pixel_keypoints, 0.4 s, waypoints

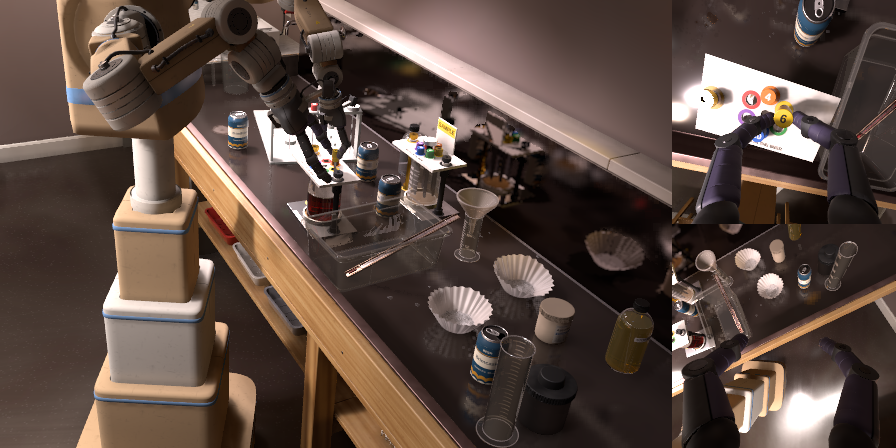R -19 -118 1339, 48 66 58, 1 66 -75, 84, tips 0 -51 146, 0 50 146. L -2 -194 1989, 8 78 62, 69 41 -60, 15, tips 0 16 145, 0 -16 146. Base. Camera 1059, 7 -86 -50

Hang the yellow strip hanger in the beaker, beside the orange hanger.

R455327500489376502489429498t500500500i500500500 L494342504500401506495397502t500485493i500524489 B500500499
